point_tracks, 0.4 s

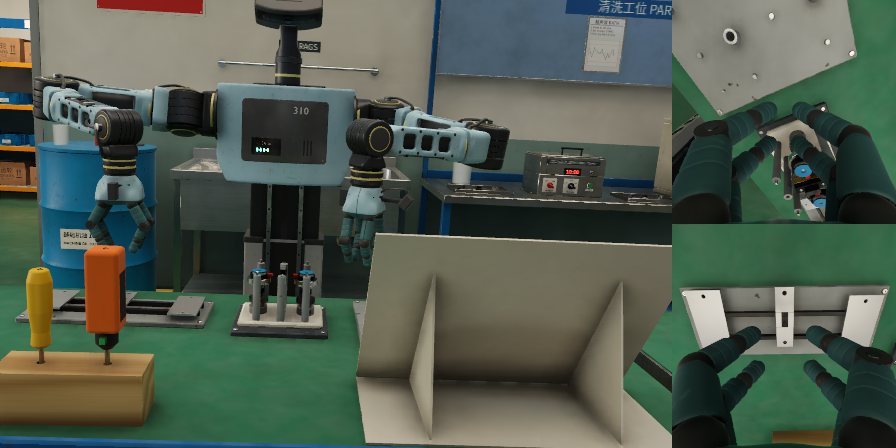R -411 37 1191, -5 98 20, 100 4 4, 39, tips 18 -28 131, 19 27 131, -19 27 131, -19 -27 131. L 47 61 1158, -6 98 19, -38 16 -91, 13, tips 18 15 132, 19 -14 131, -19 -14 131, -19 15 131. Base. Camera 415, 5 -98 -19
0: (119.1, 180.1, 1.167)
1: (104.9, 241.7, 1.189)
2: (135.9, 242.9, 1.192)
3: (0.018, -0.028, 0.131)
4: (0.019, 0.027, 0.131)
5: (-0.019, 0.027, 0.131)
6: (-0.019, -0.027, 0.131)
10: (364.7, 191.9, 1.135)
11: (357.2, 257.4, 1.143)
12: (363.2, 253.9, 1.173)
13: (0.018, 0.015, 0.132)
14: (0.019, -0.014, 0.131)
15: (-0.019, -0.014, 0.131)
16: (-0.019, 0.015, 0.131)
base: (0.000, 0.000, 0.000)

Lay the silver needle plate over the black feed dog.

0: (119.7, 188.7, 1.170)
1: (105.4, 250.0, 1.193)
2: (136.6, 251.2, 1.195)
3: (0.019, -0.028, 0.131)
4: (0.019, 0.028, 0.131)
5: (-0.019, 0.028, 0.131)
10: (436.6, 198.5, 1.129)
11: (429.0, 264.4, 1.137)
12: (433.1, 260.5, 1.167)
15: (-0.019, -0.015, 0.131)
